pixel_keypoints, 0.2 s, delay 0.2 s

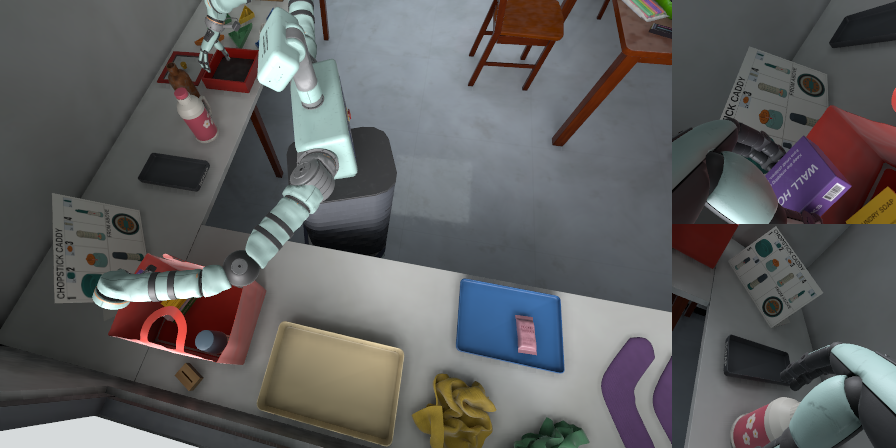R -436 -592 1191, 8 42 91, -77 60 -21, 73, tips 13 -4 105, 18 82 106, 4 82 105. L -580 176 949, 8 42 90, 85 44 -28, 43, tips 14 -10 105, 17 -65 105, 4 -66 105. Base. Camera 1183, -7 -42 -91

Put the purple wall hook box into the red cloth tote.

R367213499391251498372268500t500500500i500500500m500500500 L300583602328602594319592589t500488498i500508499m500504499 B500500500
